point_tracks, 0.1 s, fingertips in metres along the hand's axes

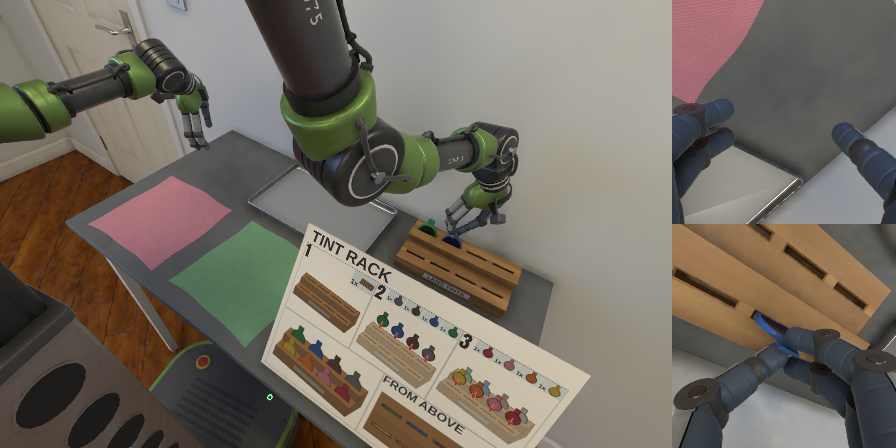R 284 14 781, -27 66 70, -96 -11 -26, 0, tips 0 -6 145, 12 10 146, -12 6 145. L -343 -238 878, 0 57 82, -1 -82 57, 69, tips 0 44 146, 12 -43 147, -12 -43 147. Base. Camera 661, 7 -69 -72
0: (487.2, 191.2, 0.698)
1: (460.6, 229.3, 0.784)
2: (453.2, 228.3, 0.779)
3 thumb: (0.000, -0.006, 0.145)
4 index: (0.012, 0.010, 0.146)
5 middle: (-0.012, 0.006, 0.145)
10: (187.1, 91.3, 0.780)
11: (207.3, 121.1, 0.904)
12: (200.2, 144.0, 0.853)
13 thumb: (0.000, 0.044, 0.146)
14 index: (0.012, -0.043, 0.147)
15 middle: (-0.012, -0.043, 0.147)
base: (0.000, 0.000, 0.000)

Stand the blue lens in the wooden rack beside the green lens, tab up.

0: (487.1, 191.3, 0.698)
1: (463.2, 229.7, 0.786)
2: (450.5, 228.1, 0.777)
3 thumb: (0.000, -0.017, 0.145)
4 index: (0.012, 0.019, 0.146)
5 middle: (-0.012, 0.015, 0.146)
